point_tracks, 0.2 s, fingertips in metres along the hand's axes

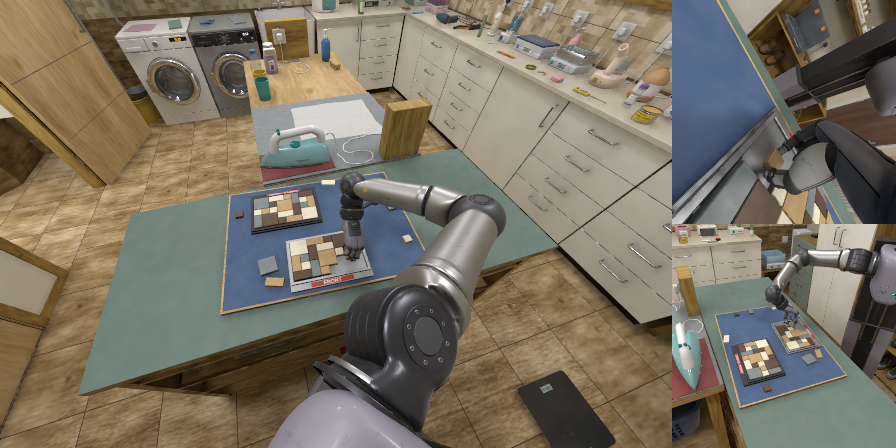R 42 86 693, -20 63 75, 22 77 -60, 11, tips 13 23 104, 13 57 105, 6 37 56, -8 35 50. Base. Head -57 52. Camera 634, 0 -61 -79
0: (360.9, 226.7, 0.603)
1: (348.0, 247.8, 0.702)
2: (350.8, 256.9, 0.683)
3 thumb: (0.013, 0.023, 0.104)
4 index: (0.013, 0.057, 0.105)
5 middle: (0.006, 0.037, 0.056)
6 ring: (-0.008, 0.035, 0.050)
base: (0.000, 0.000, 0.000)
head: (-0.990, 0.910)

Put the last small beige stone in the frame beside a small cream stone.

0: (360.8, 227.2, 0.605)
1: (348.4, 249.7, 0.700)
2: (350.1, 255.5, 0.688)
3 thumb: (0.013, 0.026, 0.103)
4 index: (0.013, 0.052, 0.104)
6 ring: (-0.008, 0.036, 0.049)
